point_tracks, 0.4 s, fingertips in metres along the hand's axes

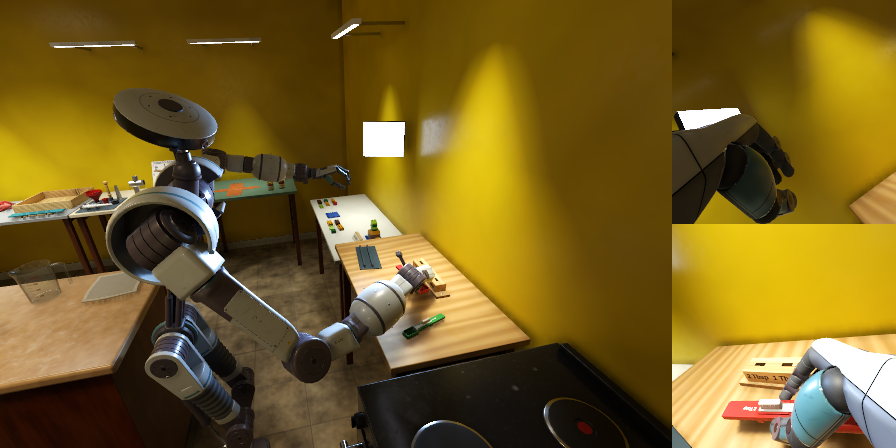R 321 225 1336, -20 32 93, 96 -15 25, 11, tips 22 35 153, 24 78 155, 9 54 80. L 50 -219 1735, 74 60 30, -67 69 28, 18, tips 21 -39 154, 33 -77 155, 9 -77 154. Base. Camera 818, -5 -91 -41
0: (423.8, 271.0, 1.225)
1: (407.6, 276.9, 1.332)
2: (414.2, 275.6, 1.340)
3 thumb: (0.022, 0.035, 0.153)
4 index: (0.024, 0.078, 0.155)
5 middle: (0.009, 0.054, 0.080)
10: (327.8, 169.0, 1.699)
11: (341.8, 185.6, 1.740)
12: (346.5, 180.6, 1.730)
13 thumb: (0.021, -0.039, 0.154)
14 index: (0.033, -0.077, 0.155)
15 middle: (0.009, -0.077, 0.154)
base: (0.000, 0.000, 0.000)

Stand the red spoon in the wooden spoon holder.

0: (425.9, 253.9, 1.225)
1: (411.4, 264.8, 1.327)
2: (415.2, 263.2, 1.334)
3 thumb: (0.023, 0.041, 0.152)
4 index: (0.024, 0.073, 0.153)
5 middle: (0.009, 0.055, 0.080)
10: (327.8, 168.9, 1.699)
11: (341.8, 185.6, 1.740)
12: (346.5, 180.5, 1.730)
